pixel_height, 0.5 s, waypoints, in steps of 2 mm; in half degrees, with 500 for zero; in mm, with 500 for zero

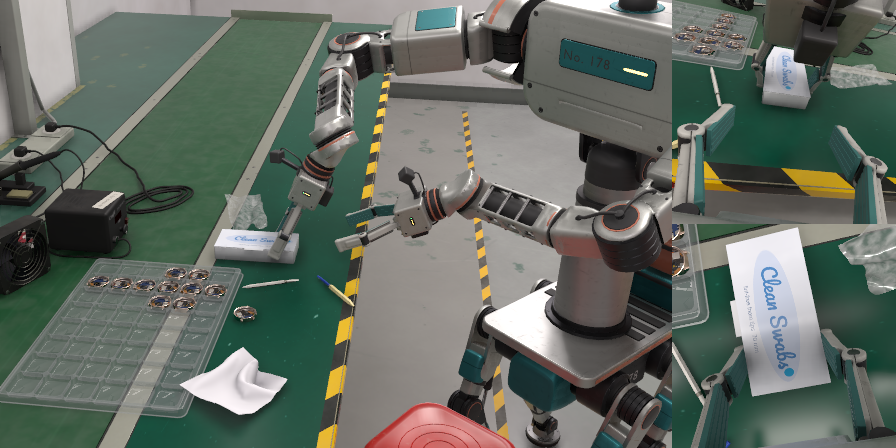R -100 805 1532, -42 91 3, 9 1 100, 80. L 43 763 1504, -89 42 17, 19 0 98, 108. Camera 1586, 1 44 90, 100 -2 0

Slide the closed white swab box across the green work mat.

R299242391500511500495 L347230411
